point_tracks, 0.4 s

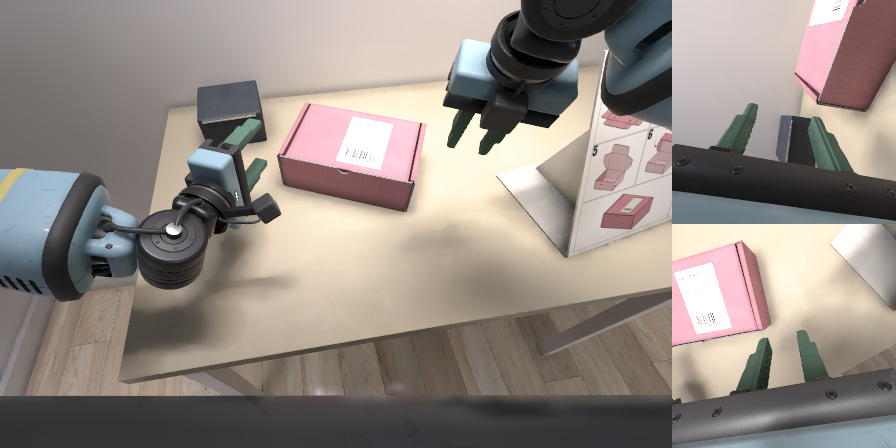R 173 -108 424, 0 34 94, 97 24 -9, 30. L -123 -117 501, 28 -71 65, -4 67 74, 60. Base. Head 0 56. Camera 1276, 0 -56 -83
0: (518.0, 65.2, 0.311)
1: (449.9, 134.9, 0.426)
2: (489.1, 143.5, 0.421)
10: (213.3, 197.5, 0.423)
11: (258.0, 166.7, 0.530)
12: (250.4, 122.5, 0.471)
base: (0.000, 0.000, 0.000)
head: (-0.001, 0.976)

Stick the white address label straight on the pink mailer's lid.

0: (591.3, 62.7, 0.286)
1: (495.9, 139.2, 0.399)
2: (537.8, 148.9, 0.395)
10: (213.7, 197.8, 0.423)
11: (258.1, 167.0, 0.531)
12: (250.6, 122.9, 0.472)
head: (0.001, 0.977)
